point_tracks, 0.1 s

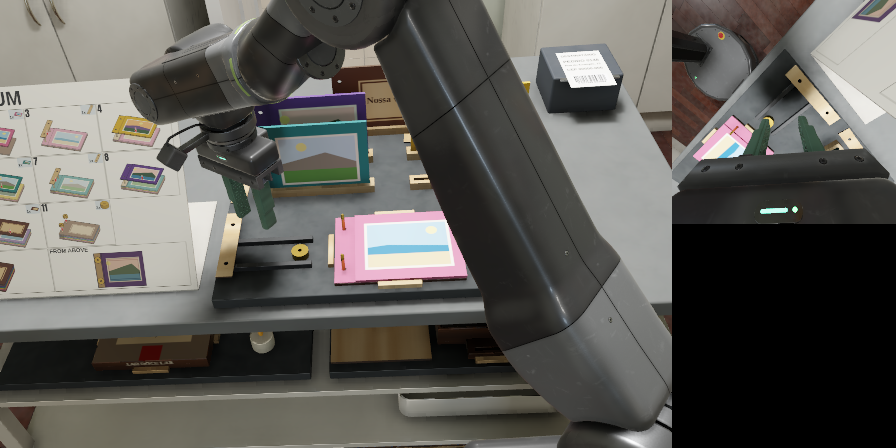R -111 -15 901, 15 76 63, -77 -31 56, 40. Base. Camera 1586, -8 -72 -69
0: (231.9, 138.1, 0.826)
1: (269.5, 218.7, 0.884)
2: (238.9, 205.5, 0.918)
base: (0.000, 0.000, 0.000)

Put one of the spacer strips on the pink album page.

0: (212.9, 149.9, 0.817)
1: (257.0, 219.0, 0.894)
2: (219.5, 210.7, 0.916)
